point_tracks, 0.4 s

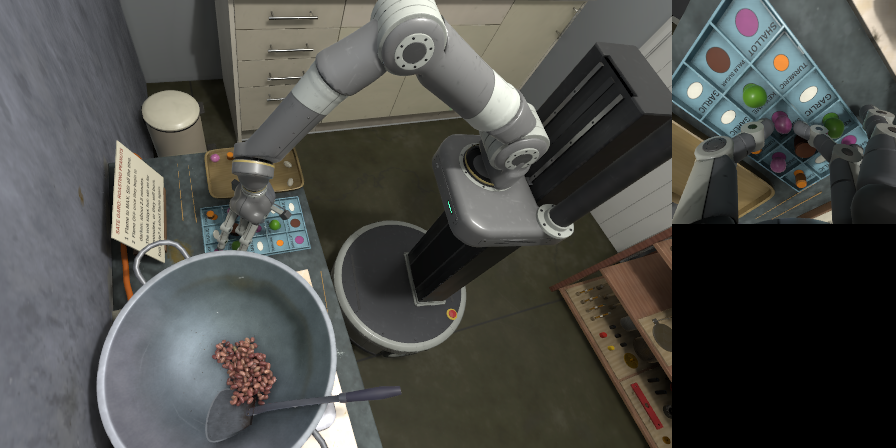R -226 1 1025, -18 48 86, -51 70 -50, 26, tips 0 -26 176, 30 104 171, 0 23 178, -30 104 171. Base. Camera 950, 18 -48 -86
0: (253.5, 200.0, 0.923)
1: (258.8, 217.5, 1.037)
2: (248.5, 229.1, 1.014)
3: (0.000, -0.026, 0.176)
4: (0.030, 0.104, 0.171)
5: (0.000, 0.023, 0.178)
6: (-0.030, 0.104, 0.171)
base: (0.000, 0.000, 0.000)

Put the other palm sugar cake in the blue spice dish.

0: (253.5, 197.3, 0.914)
1: (261.4, 212.5, 1.034)
2: (245.9, 229.8, 1.000)
3: (0.000, -0.038, 0.176)
4: (0.030, 0.123, 0.158)
5: (0.000, 0.035, 0.178)
6: (-0.030, 0.124, 0.158)
